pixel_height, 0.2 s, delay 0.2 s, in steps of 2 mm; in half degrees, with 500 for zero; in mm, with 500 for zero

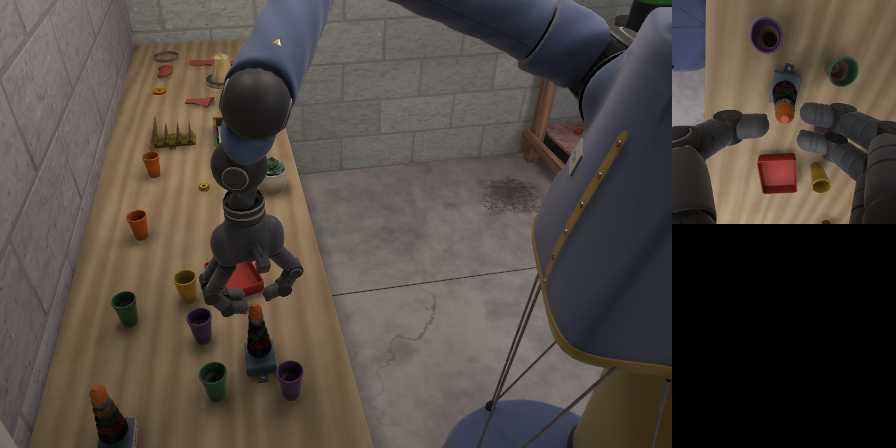R -129 651 645, 0 100 1, -93 0 -36, 27, tips 0 -26 158, 15 24 159, -15 24 159. Camera 1556, 0 60 80, 100 -1 0

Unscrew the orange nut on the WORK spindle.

R256310439500520501489t500504500i500496499m500496499
